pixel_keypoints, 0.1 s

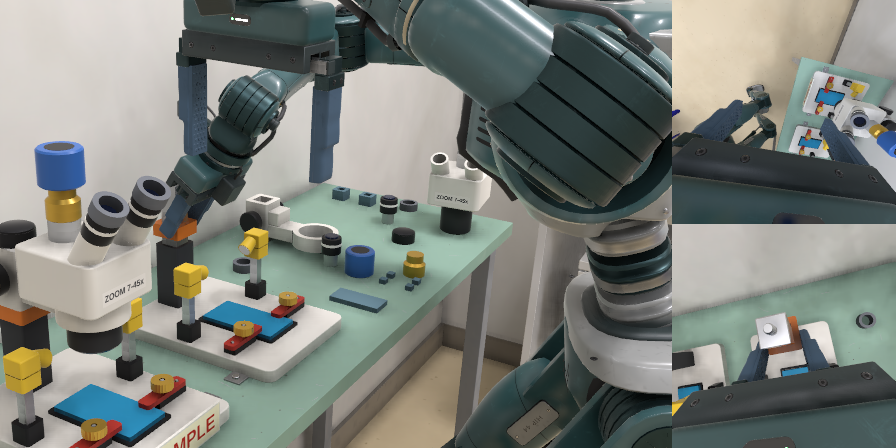R -212 -3 1182, -50 69 53, 48 -29 83, 43. L -64 -58 691, -5 93 35, -87 -21 44, 110. Base. Camera 541, 4 -94 -35

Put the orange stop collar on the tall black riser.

R383416505334518508358501501 L422164500
